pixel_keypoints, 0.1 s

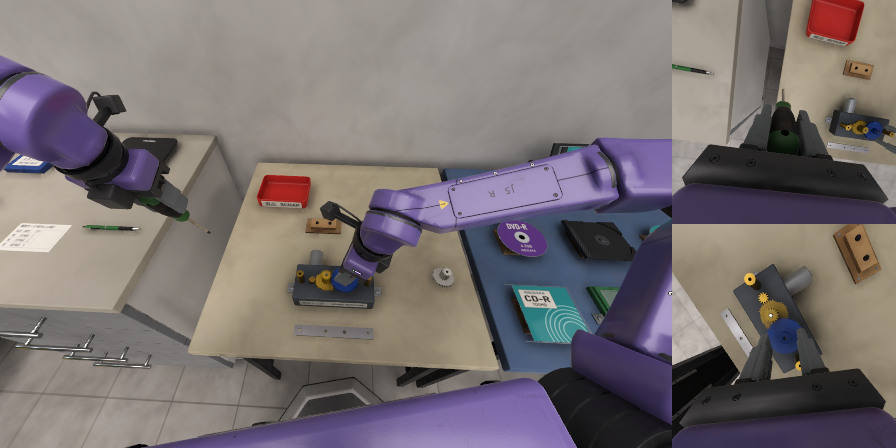R 22 95 519, -28 49 82, 39 -73 57, 36. L -292 -36 434, 2 34 94, 100 4 -4, 35. Base. Head -8 52. Camera 574, 0 -62 -79

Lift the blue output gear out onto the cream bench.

R530541544 L271409500344468500319466500 B500500500
